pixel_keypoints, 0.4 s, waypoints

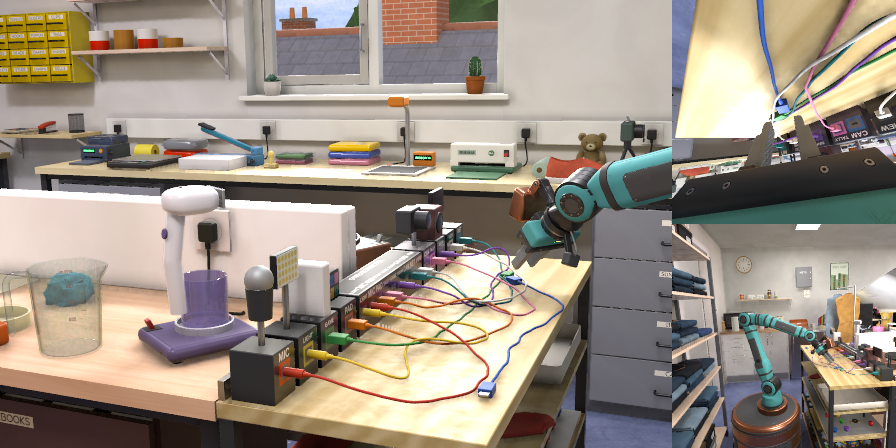R 385 76 1726, -31 58 75, -88 11 -45, 29. Base. Camera 471, -3 -98 -19

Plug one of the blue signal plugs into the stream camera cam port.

R706525516686571515669575517
